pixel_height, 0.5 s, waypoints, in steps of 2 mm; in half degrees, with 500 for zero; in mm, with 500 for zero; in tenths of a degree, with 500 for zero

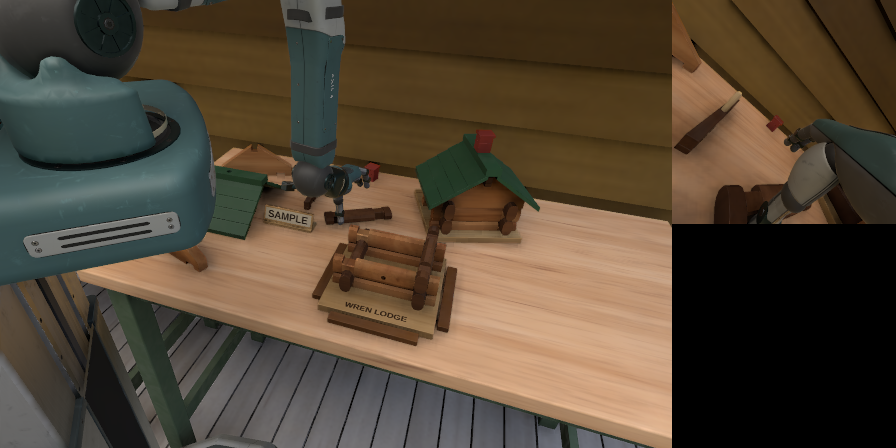R 48 517 840, 22 93 30, 44 -37 82, 96, tips 15 -12 123, 21 106 124, 4 107 125. Base. Camera 1375, 1 57 82, 100 -2 0

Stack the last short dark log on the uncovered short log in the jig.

R348191429500499500499t500500500i500500500m500500500
